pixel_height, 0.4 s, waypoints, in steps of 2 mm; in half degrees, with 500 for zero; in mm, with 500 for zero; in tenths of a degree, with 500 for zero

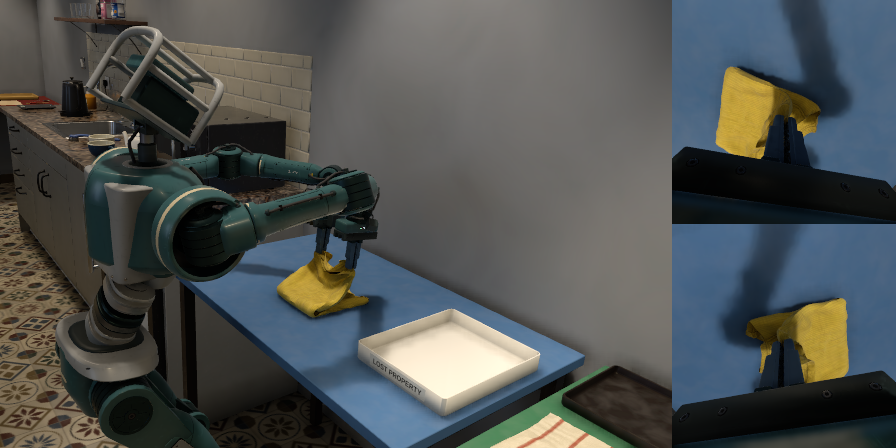R 69 583 1461, -9 99 -7, -82 -11 -57, 3. L -13 584 1569, -10 99 -6, 75 11 65, 4. Base. Camera 1507, 2 31 95, 100 -5 0

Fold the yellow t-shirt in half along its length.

R355273445499504501502 L325258444499496502498 B500500500
